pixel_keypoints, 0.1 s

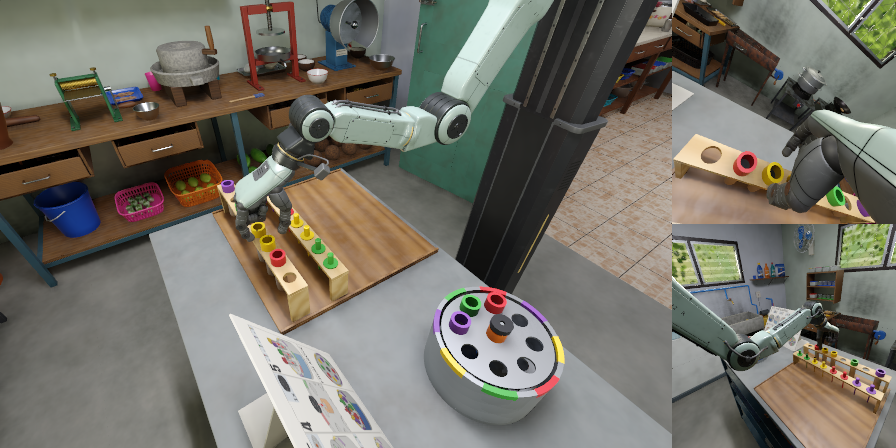R -154 16 741, 1 76 65, -94 22 -25, 31, tips 19 22 148, 19 91 150, 8 52 89, -13 48 80. Camera 648, 0 -76 -65

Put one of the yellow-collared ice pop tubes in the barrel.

R421443503440507502420514504t500502500i500498500m500500500r500500500
